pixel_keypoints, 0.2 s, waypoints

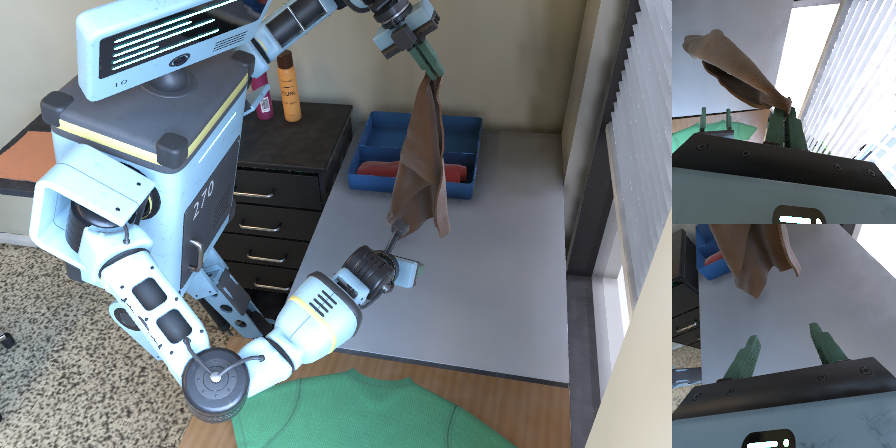R 130 80 1234, 37 -1 93, 91 22 -36, 70. L 187 -287 1150, 61 69 39, 75 -35 -56, 4. Base. Camera 1038, -8 -75 -66

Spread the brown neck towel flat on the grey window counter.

R546565500 L562194501602268502594274499 B500500500
